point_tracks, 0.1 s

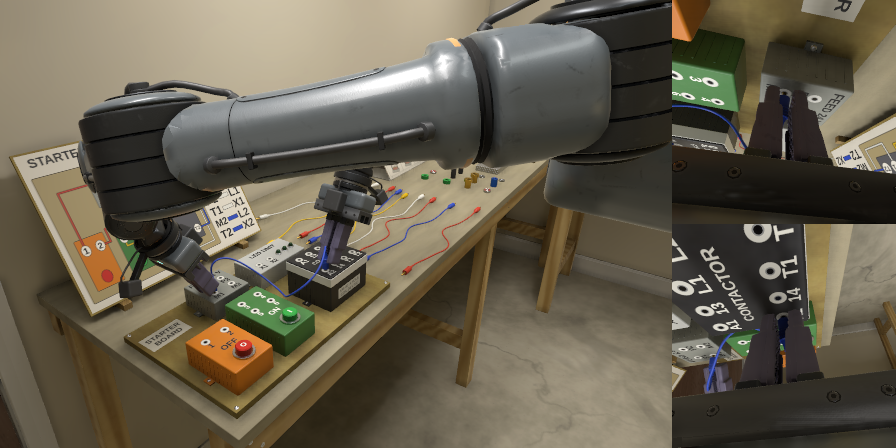R -12 57 858, -29 96 1, 81 25 -53, 10. L -226 105 832, 33 61 72, -81 -22 55, 10. Base. Camera 1353, 0 -90 -43
0: (347.9, 190.9, 0.857)
1: (321.8, 252.5, 0.866)
2: (335.4, 257.3, 0.850)
10: (164.6, 243.8, 0.745)
11: (199.3, 280.9, 0.840)
12: (210.7, 286.1, 0.824)
base: (0.000, 0.000, 0.000)

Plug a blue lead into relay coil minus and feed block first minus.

0: (348.9, 196.0, 0.860)
1: (326.5, 258.4, 0.869)
2: (335.4, 261.6, 0.858)
10: (168.2, 251.2, 0.748)
11: (203.4, 290.1, 0.839)
12: (211.0, 293.5, 0.828)
